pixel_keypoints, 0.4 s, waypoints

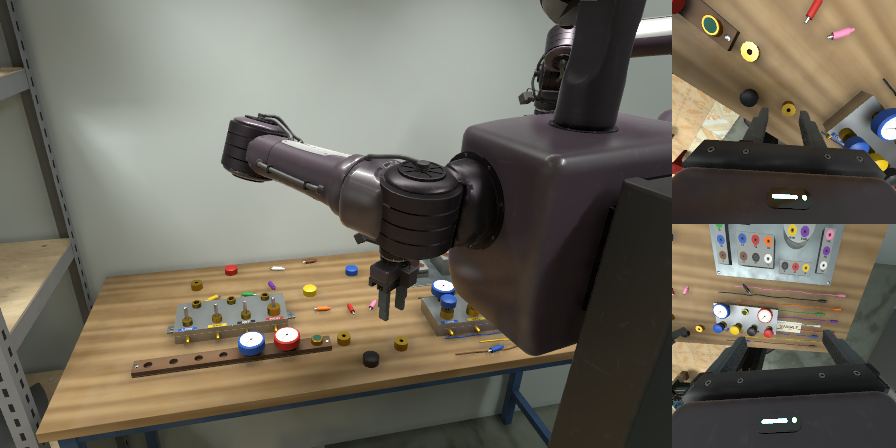R 472 -133 1072, -1 91 42, 93 -15 34, 110. L 119 181 979, -1 91 42, 70 -30 65, 44. Base. Camera 673, 1 -91 -42

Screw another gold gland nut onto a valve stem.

R710337500678419500721410500 L570578511572638514559661506 B500500500
